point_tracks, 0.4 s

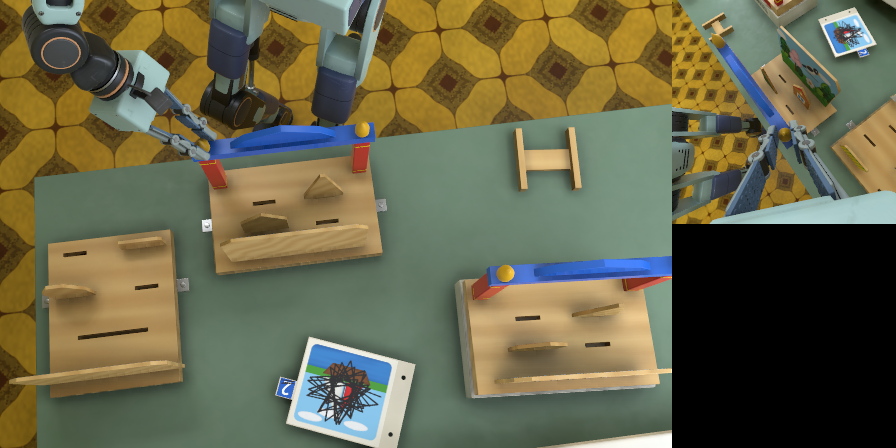R -212 -128 1033, 45 35 82, -27 93 -24, 21. Camera 1194, 0 -25 -97
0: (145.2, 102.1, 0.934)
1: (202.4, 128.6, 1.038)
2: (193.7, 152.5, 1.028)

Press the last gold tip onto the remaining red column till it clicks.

0: (145.5, 103.4, 0.937)
1: (200.3, 135.8, 1.038)
2: (196.1, 147.4, 1.033)
